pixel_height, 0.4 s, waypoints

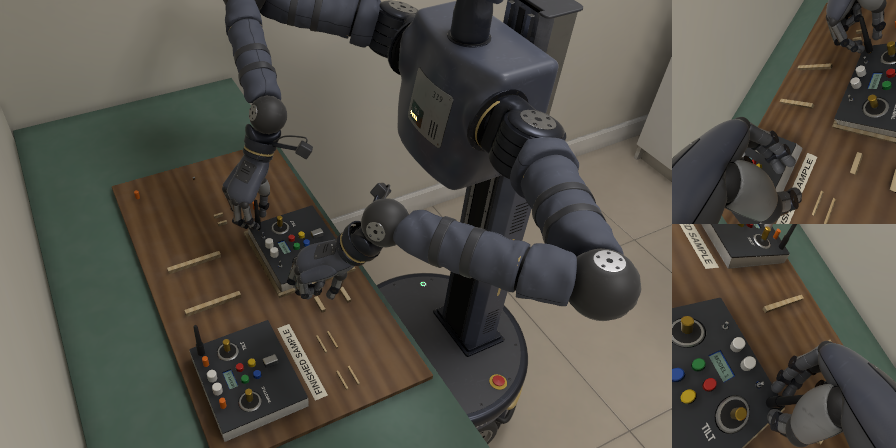R -156 945 998, 10 99 13, -59 16 -79, 17, tips 14 31 124, 24 63 126, 7 63 125, -10 40 66, -21 39 59. L -21 880 746, 0 100 0, 98 0 -18, 23, tips 15 -28 125, 23 -66 126, 7 -66 125, -10 -40 66, -22 -39 60. Base. Camera 1018, 1 69 72, 100 -1 0

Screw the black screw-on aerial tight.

R256217074499425500501t500500500i500499500m500500500r500500500l500501499 L319290139500500500499t500500500i500499500m500499500r500500499l500500500 B500500500
